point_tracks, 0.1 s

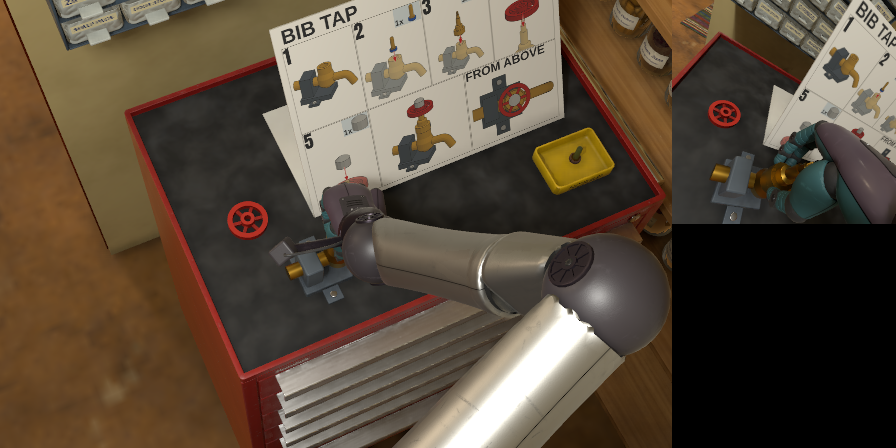R 3 18 1333, -5 44 90, -16 -89 42, 25, tips 16 26 124, 24 65 125, 6 66 126, -10 42 56, -22 42 51. Base. Camera 1300, 4 -43 -90
0: (341.7, 195.4, 1.225)
1: (339.6, 251.9, 1.323)
2: (334.2, 221.6, 1.342)
3: (0.016, 0.026, 0.124)
4: (0.024, 0.065, 0.125)
5: (0.006, 0.066, 0.126)
6: (-0.010, 0.042, 0.056)
7: (-0.022, 0.042, 0.051)
base: (0.000, 0.000, 0.000)

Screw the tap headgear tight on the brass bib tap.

0: (342.8, 194.9, 1.224)
1: (333.7, 245.4, 1.326)
2: (343.2, 226.6, 1.338)
3: (0.017, 0.049, 0.117)
4: (0.022, 0.056, 0.122)
5: (0.006, 0.055, 0.121)
6: (-0.011, 0.043, 0.055)
7: (-0.021, 0.041, 0.052)
